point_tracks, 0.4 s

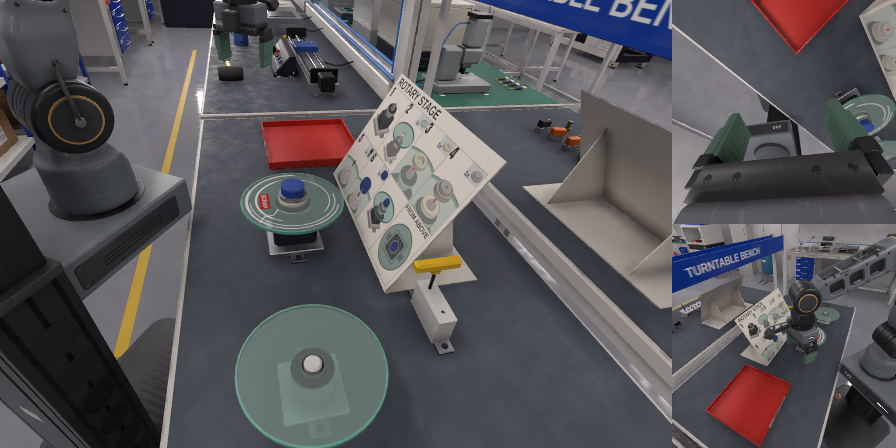R -202 -371 801, -6 78 63, 93 27 -24, 94. Base. Camera 511, 6 -78 -63
0: (238.2, -8.3, 0.726)
1: (221.8, 51.6, 0.815)
2: (266.8, 59.6, 0.787)
base: (0.000, 0.000, 0.000)

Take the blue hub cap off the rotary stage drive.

0: (238.3, -8.1, 0.725)
1: (221.9, 51.8, 0.814)
2: (266.9, 59.8, 0.786)
base: (0.000, 0.000, -0.188)
